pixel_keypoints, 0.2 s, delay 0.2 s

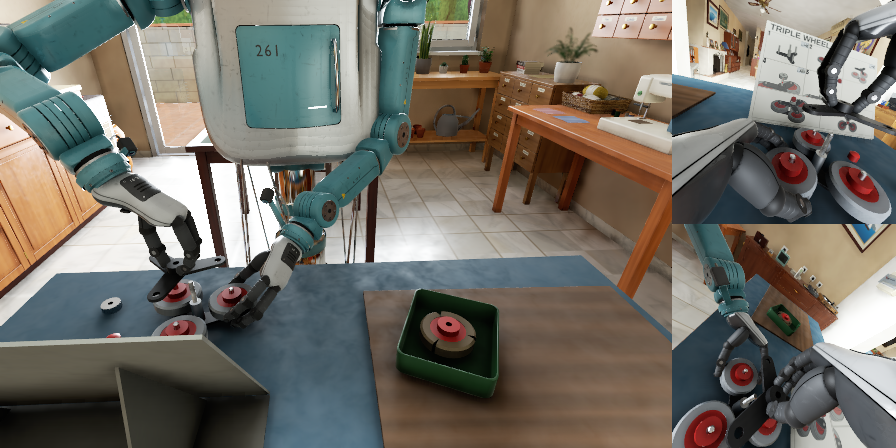R -238 55 533, 1 88 48, 95 14 -28, 20, tips 15 29 124, 23 65 125, 7 63 126. L -174 129 618, -79 60 10, -25 -48 84, 72, tips 15 -5 125, 24 -91 126, 6 -92 125. Base. Camera 437, -1 -88 -48

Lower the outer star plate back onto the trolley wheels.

R332459545343562537357567545t502510498i500493498m500495498 L452549500398590490399633511t502470497i499514500m500515499
